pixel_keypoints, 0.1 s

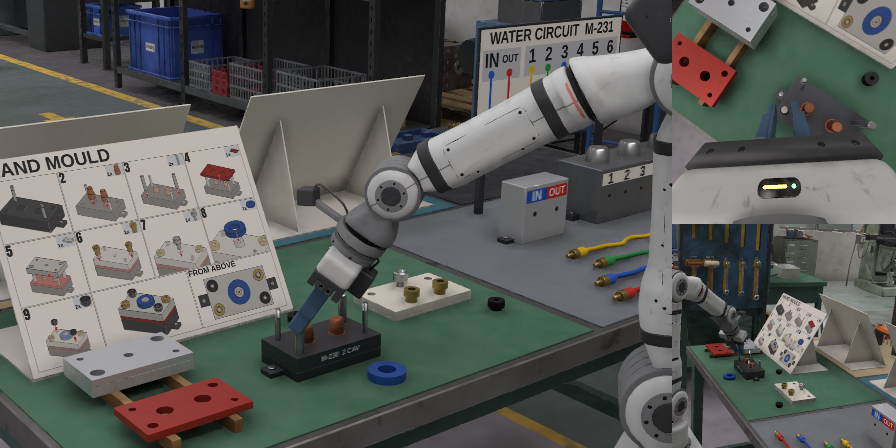R -44 125 1420, -53 76 37, 23 -29 93, 20. Base. Camera 624, 1 -95 -30

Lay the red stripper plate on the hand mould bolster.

R504507492455626488462609488 B500500500
